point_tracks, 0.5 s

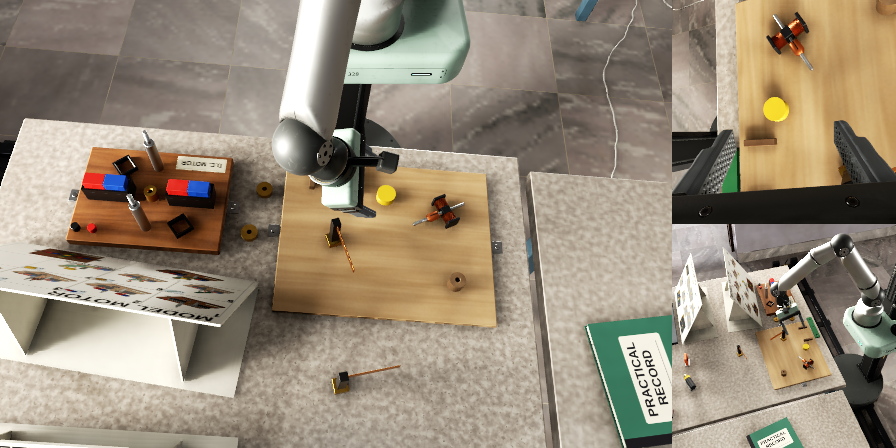R 53 -62 922, 43 17 89, -5 99 -16, 82. Base. Camera 923, 6 -44 -90
0: (336.3, 165.0, 0.815)
1: (369.2, 153.7, 0.930)
2: (366.7, 215.2, 0.914)
base: (0.000, 0.000, 0.000)

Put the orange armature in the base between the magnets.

0: (392.8, 193.0, 0.858)
1: (414.7, 176.3, 0.974)
2: (443.7, 226.1, 0.937)
